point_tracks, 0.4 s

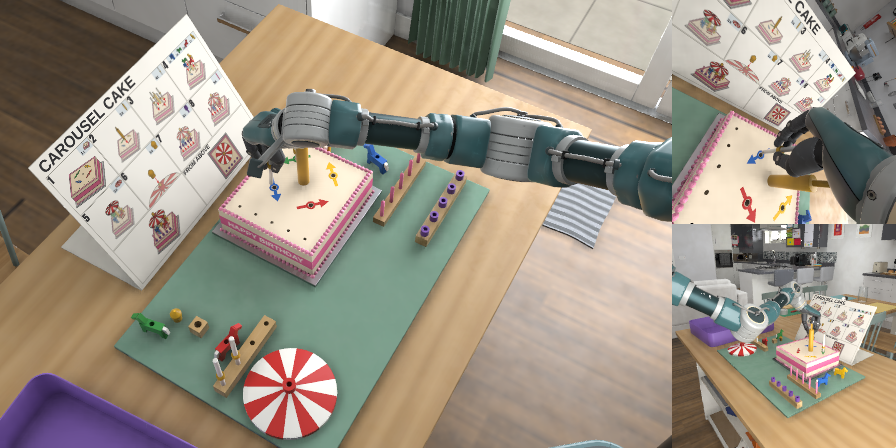R -116 -107 1266, 7 48 88, -76 -54 36, 6, tips 16 36 124, 24 55 125, 6 57 126, -10 42 56, -22 42 51. Base. Camera 1143, 0 -57 -82
0: (257.8, 121.3, 1.161)
1: (274.5, 165.9, 1.261)
2: (264.0, 158.4, 1.271)
3: (0.016, 0.036, 0.124)
4: (0.024, 0.055, 0.125)
5: (0.006, 0.057, 0.126)
6: (-0.010, 0.042, 0.056)
7: (-0.022, 0.042, 0.051)
base: (0.000, 0.000, 0.000)

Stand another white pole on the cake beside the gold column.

0: (258.1, 123.2, 1.168)
1: (273.5, 166.5, 1.269)
2: (265.3, 160.6, 1.276)
3: (0.016, 0.043, 0.122)
4: (0.024, 0.052, 0.124)
5: (0.006, 0.052, 0.123)
